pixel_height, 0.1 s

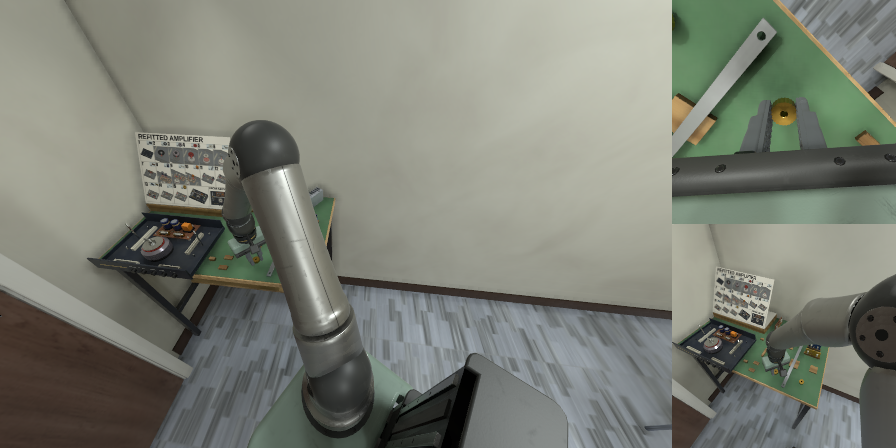R -285 648 482, 0 100 0, -77 0 -64, 22. Camera 689, 0 70 71, 100 0 0

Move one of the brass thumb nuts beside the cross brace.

R260261025499494500479
